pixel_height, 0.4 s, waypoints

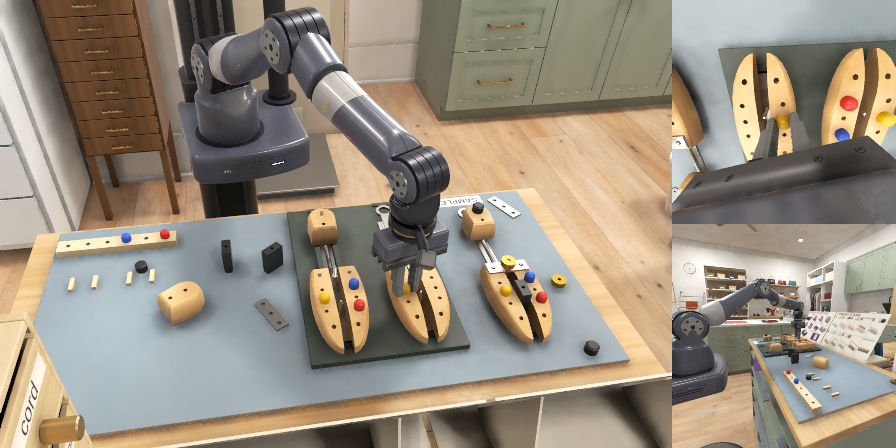R 122 693 667, 0 100 0, -91 0 -41, 19. Base. Camera 766, 1 64 77, 100 -1 0

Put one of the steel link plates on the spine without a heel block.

R405281082500500500508 B500500500
